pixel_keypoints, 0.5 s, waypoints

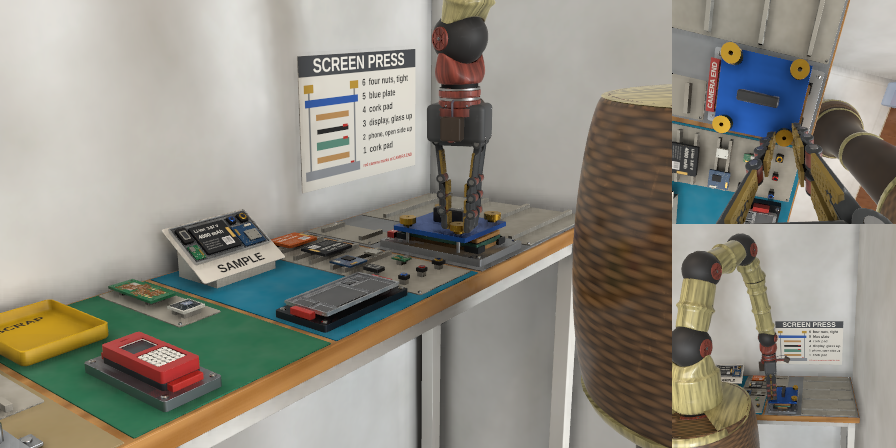R 196 -12 1208, 3 97 26, 90 8 -43, 26. Base. Camera 366, -2 -97 -25

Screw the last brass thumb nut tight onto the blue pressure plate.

R621376500619483508623492492
